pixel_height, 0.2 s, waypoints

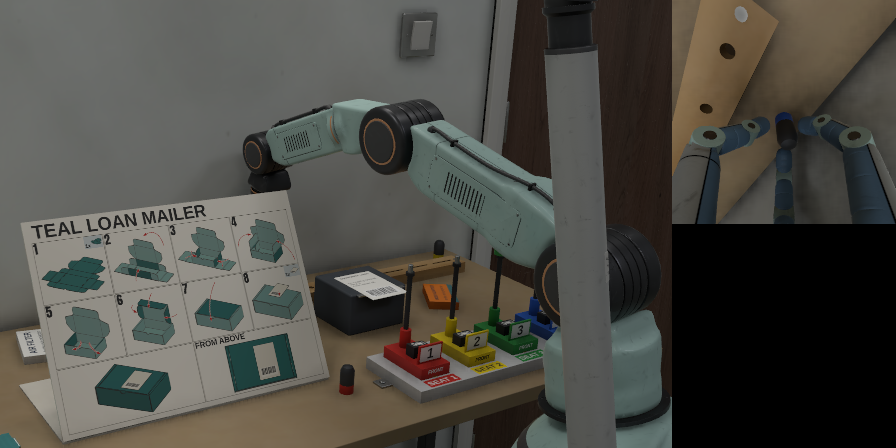R -106 665 1790, -5 98 20, -59 -19 78, 34, tips 0 -25 146, 22 12 147, -21 12 146. Base. Camera 702, 2 30 95, 100 -5 0

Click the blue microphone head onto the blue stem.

R260275030500500500489t500503499i496498499m503498499
